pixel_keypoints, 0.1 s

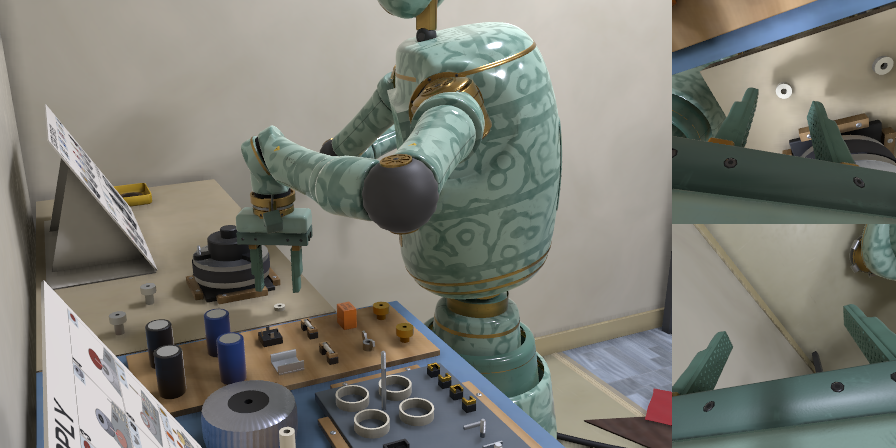R 259 -76 1980, 5 94 33, 0 33 -94, 110. L -93 95 1163, 3 95 32, -99 -2 15, 50. Base. Camera 1328, -3 -95 -32

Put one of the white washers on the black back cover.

R593393500 L437496505426601504458603506 B500500500
